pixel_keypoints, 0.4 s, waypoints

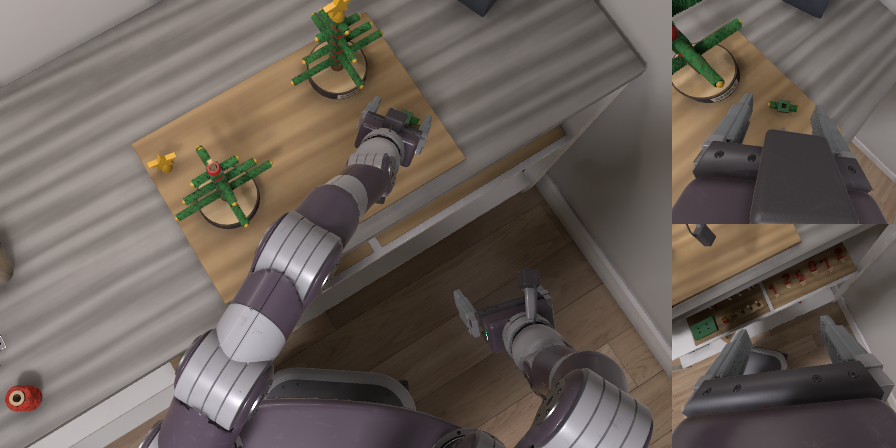R 241 104 1202, -17 -38 91, 96 -28 7, 94. L 110 -186 1334, 27 -51 82, 93 37 -8, 82. Base. Camera 2163, 1 -22 -97

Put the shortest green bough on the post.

R684657500619614500689583500 L554378547594350544542320544 B500500500
